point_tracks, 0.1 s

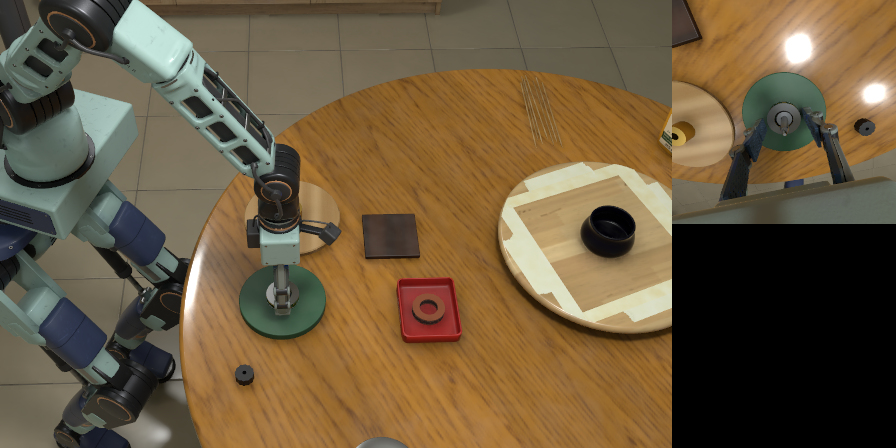R -92 107 1430, -3 64 77, 6 77 -64, 65. Base. Camera 1224, 2 -63 -77
0: (279.2, 242.2, 1.338)
1: (280.5, 266.0, 1.457)
2: (281.5, 307.1, 1.403)
base: (0.000, 0.000, 0.000)

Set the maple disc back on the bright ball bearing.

0: (278.6, 228.8, 1.311)
1: (280.0, 254.1, 1.431)
2: (280.9, 295.5, 1.376)
